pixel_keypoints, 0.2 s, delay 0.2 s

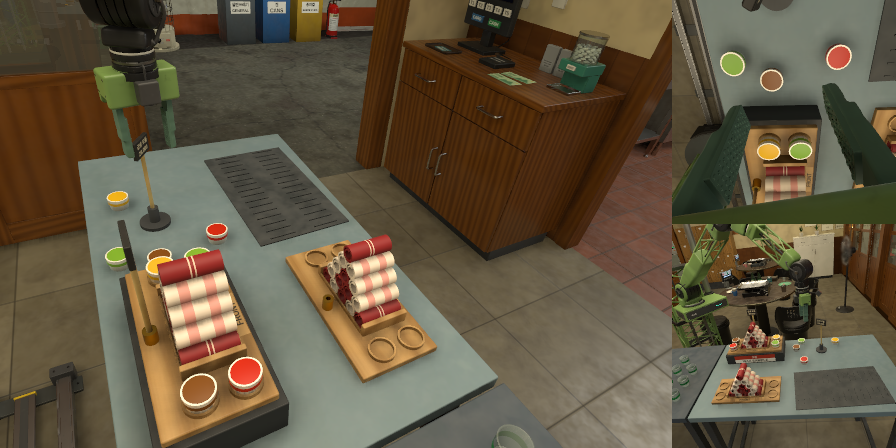R -325 -133 744, -9 80 59, 74 -34 57, 62. Base. Camera 595, 9 -80 -60

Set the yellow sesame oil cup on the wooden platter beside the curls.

R270258566263363565307350556 B500500500
